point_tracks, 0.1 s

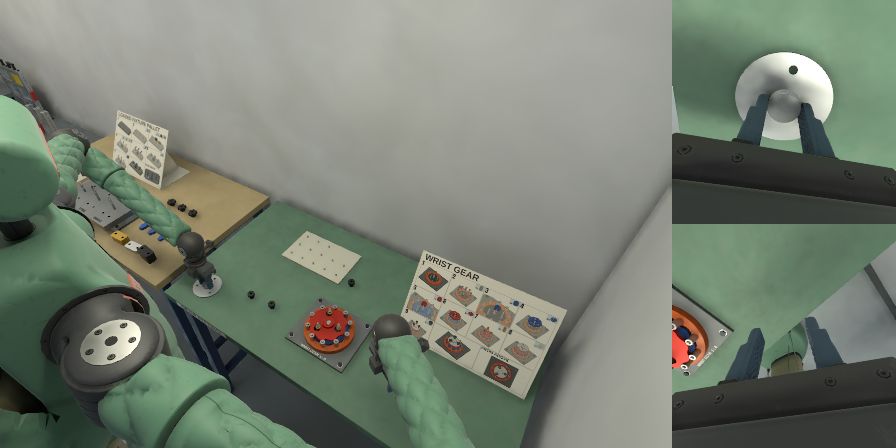R 129 399 1010, 2 74 67, 41 60 -68, 48. L -492 225 1472, 3 74 67, 85 34 -41, 35. Base. Camera 1159, -3 -74 -67
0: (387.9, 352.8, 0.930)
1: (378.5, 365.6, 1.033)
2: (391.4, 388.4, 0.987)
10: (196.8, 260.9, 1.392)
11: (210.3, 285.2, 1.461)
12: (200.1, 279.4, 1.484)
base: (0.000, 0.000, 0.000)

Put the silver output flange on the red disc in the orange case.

0: (388.0, 352.7, 0.930)
1: (378.6, 365.6, 1.033)
2: (391.5, 388.4, 0.987)
10: (196.2, 259.4, 1.387)
11: (206.6, 282.0, 1.463)
12: (202.8, 279.9, 1.471)
